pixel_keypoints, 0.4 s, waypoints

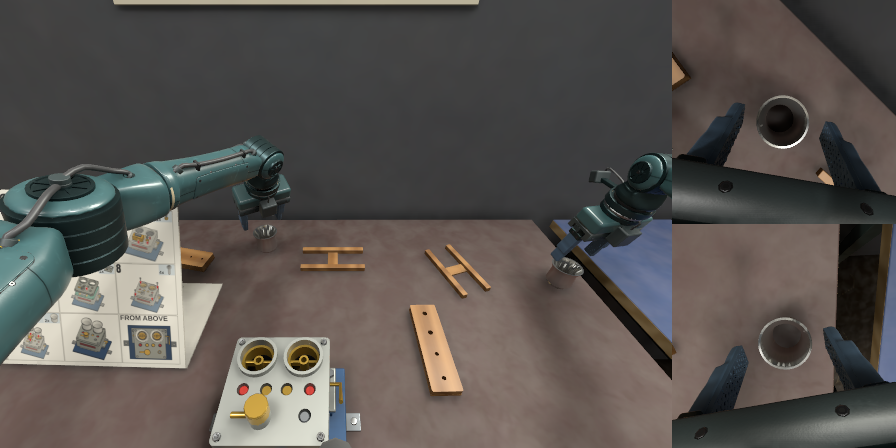R 499 57 632, -5 65 76, 98 -11 15, 72. L -175 -11 719, -20 52 83, 86 -31 40, 72. Base. Head 0 37. Camera 516, 0 -80 -60

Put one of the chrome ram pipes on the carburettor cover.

R768508539 L426445500444483500407500500 B500500500
